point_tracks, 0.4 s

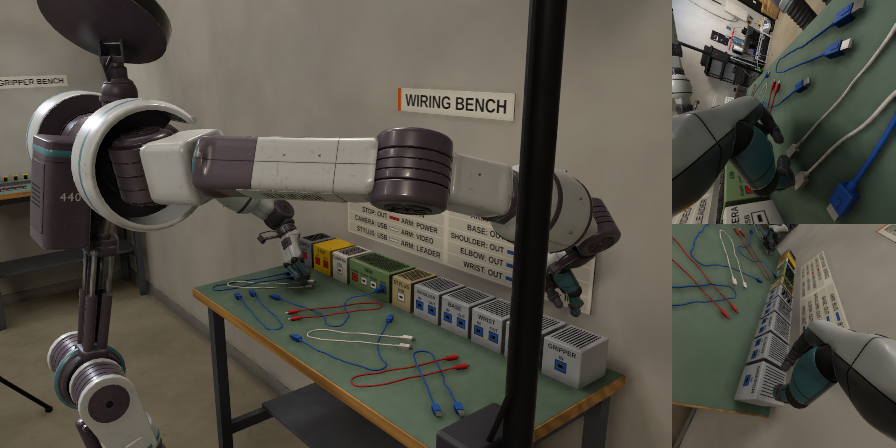R 497 174 1330, 37 85 38, -36 -24 90, 14, tips 21 34 153, 23 83 155, 8 54 93. L -88 187 1996, 56 80 19, 2 -25 97, 12, tips 24 -35 133, 26 -81 135, 9 -55 93. Base. Camera 739, -2 -96 -27
0: (551.8, 257.6, 1.285)
1: (570.7, 306.3, 1.315)
2: (559.7, 300.6, 1.346)
3: (0.021, 0.034, 0.153)
4: (0.023, 0.083, 0.155)
5: (0.008, 0.054, 0.093)
10: (286.5, 251.4, 1.973)
11: (308.2, 279.2, 2.012)
12: (307.6, 282.5, 1.980)
13: (0.024, -0.035, 0.133)
14: (0.026, -0.081, 0.135)
15: (0.009, -0.055, 0.093)
base: (0.000, 0.000, 0.000)

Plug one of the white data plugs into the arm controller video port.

0: (551.7, 257.6, 1.285)
1: (570.7, 306.4, 1.315)
2: (559.6, 300.7, 1.346)
3: (0.022, 0.034, 0.153)
4: (0.023, 0.082, 0.155)
5: (0.008, 0.054, 0.092)
10: (286.1, 255.6, 1.974)
11: (308.0, 283.0, 2.013)
12: (307.7, 286.1, 1.984)
13: (0.024, -0.037, 0.132)
14: (0.026, -0.079, 0.135)
15: (0.009, -0.055, 0.092)
